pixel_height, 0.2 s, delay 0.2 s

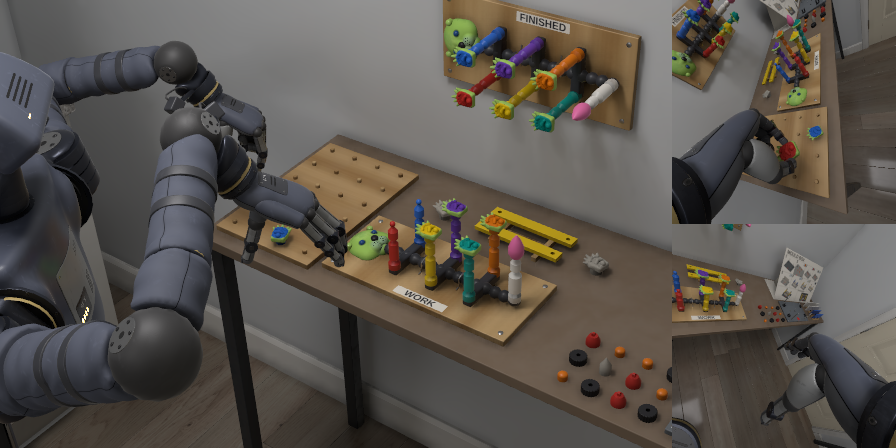R -117 881 1168, 0 100 0, 100 0 5, 96, tips 15 -12 123, 21 106 124, 4 106 125, -13 107 122, -28 104 102. L -230 1058 1659, -2 100 0, -99 -2 12, 12, tips 15 -27 124, 15 -66 125, 6 -44 67, -9 -40 59, -21 -40 54. Base. Camera 1205, -4 58 81, 100 7 0

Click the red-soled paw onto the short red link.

R292251324 L281165171500468501488t501483495i503517495m500500496r500499497l500500497 B500500500
